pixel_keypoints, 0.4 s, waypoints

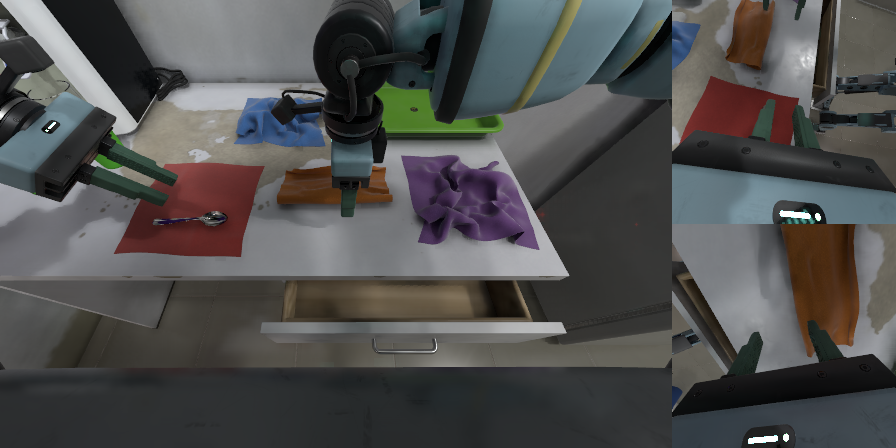R 18 -53 396, 0 54 84, 1 -84 54, 64. L -239 -51 327, 70 38 60, 1 84 -54, 26. Base. Head 0 57. Camera 495, 0 -54 -84

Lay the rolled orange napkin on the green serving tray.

R514357501 L198363501 B541500500 E499499
